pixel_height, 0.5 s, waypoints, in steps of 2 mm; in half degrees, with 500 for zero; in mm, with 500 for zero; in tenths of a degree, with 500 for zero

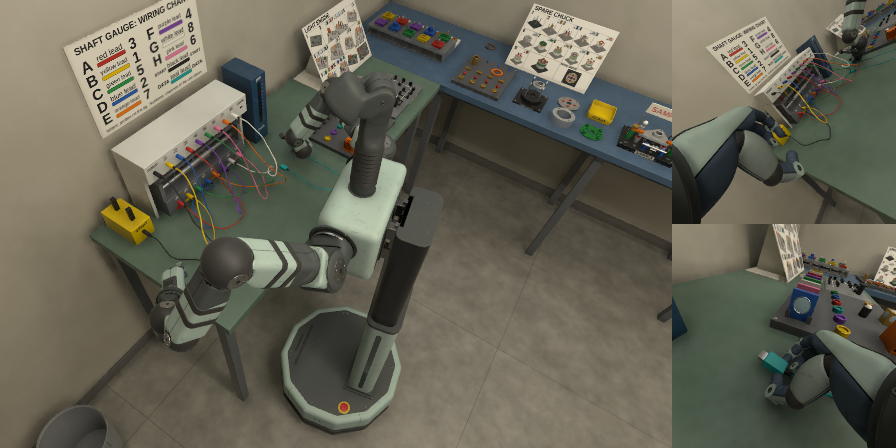R -62 1246 1355, -47 81 35, 60 0 80, 8, tips 14 24 91, 15 52 92, 6 37 62, -8 34 55. L -292 1005 575, 10 91 40, 41 33 -85, 13, tips 14 -21 90, 14 -58 91, 5 -36 63, -8 -34 56. Base. Camera 2106, 7 79 62, 100 -8 0

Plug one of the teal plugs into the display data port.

R295143445500500500492t501512495i502488493m500500495r500500496 L187282550t500501500i500500500m500500500r500500499 B500500500
